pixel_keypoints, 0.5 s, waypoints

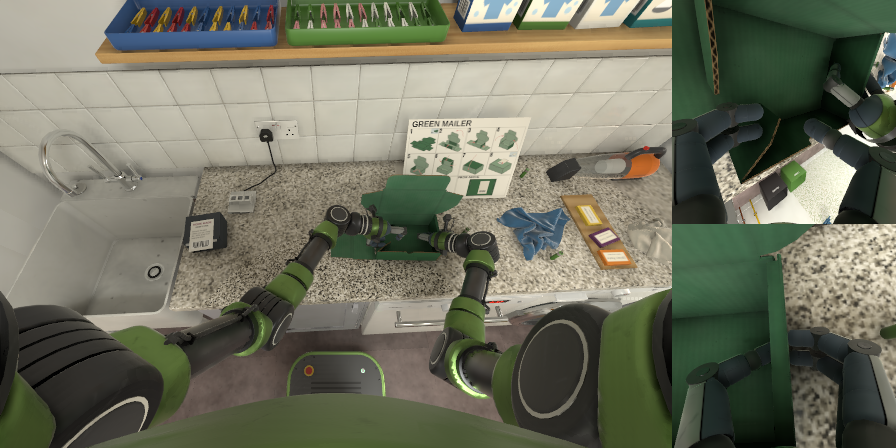R 348 36 998, 1 -14 99, 100 1 -1, 5, tips 0 -11 129, 12 11 130, -12 11 130. L 189 56 928, 59 36 72, 81 -25 -54, 40, tips 0 29 129, 12 -28 131, -12 -29 131. Base. Head 0 60. Camera 895, 0 -50 -87

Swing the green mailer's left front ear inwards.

R606527511591515509595516509t500504497i500498499m500497499 L543510494567525498552530492t500500500i500500500m500502500 B500500500
